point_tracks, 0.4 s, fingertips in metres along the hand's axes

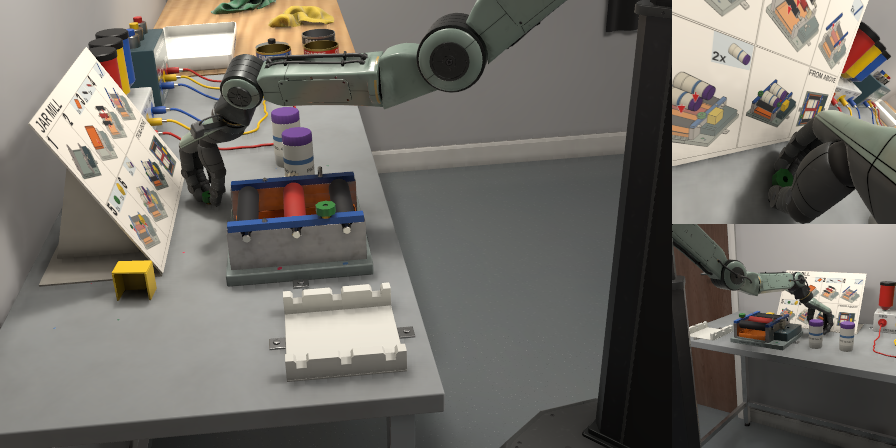R -233 -55 1530, 5 89 45, -69 -29 66, 20, tips 20 37 148, 27 76 150, 5 77 150, -16 71 145. Base. Camera 646, -5 -89 -45
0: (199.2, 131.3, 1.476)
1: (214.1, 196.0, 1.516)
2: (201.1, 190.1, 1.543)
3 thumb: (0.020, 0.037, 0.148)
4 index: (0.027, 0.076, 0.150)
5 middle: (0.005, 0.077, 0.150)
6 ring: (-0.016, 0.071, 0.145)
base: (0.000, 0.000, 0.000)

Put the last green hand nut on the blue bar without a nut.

0: (199.6, 113.1, 1.450)
1: (213.5, 176.9, 1.502)
2: (204.3, 173.2, 1.517)
3 thumb: (0.021, 0.052, 0.144)
4 index: (0.027, 0.066, 0.147)
5 middle: (0.006, 0.070, 0.148)
6 ring: (-0.016, 0.070, 0.145)
